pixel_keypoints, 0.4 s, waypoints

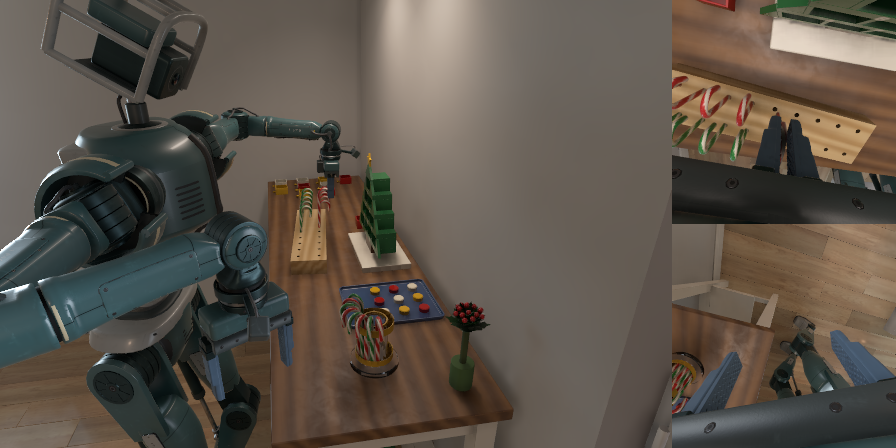R -117 211 620, 3 92 40, -80 26 -54, 96. L -18 -101 1454, -1 92 40, 8 40 -91, 8. Base. Camera 679, -3 -92 -40

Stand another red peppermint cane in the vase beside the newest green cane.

R408614500452694500379748500 L495359404495420410494417405 B500500500
